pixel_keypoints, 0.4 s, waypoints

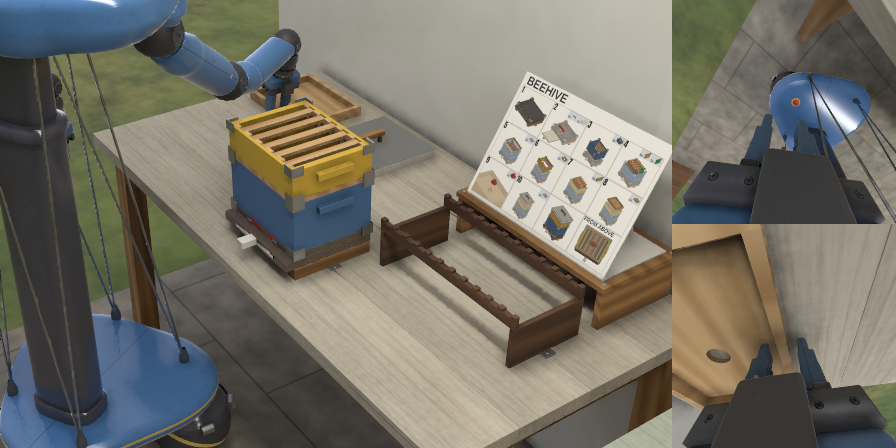R -166 -326 2992, -15 69 70, -82 31 -48, 36. L -721 -155 2770, -1 83 55, 90 25 -36, 32. Base. Camera 1381, 1 -84 -54

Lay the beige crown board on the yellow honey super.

R445275500444324497437327503 L217348500 B500500500
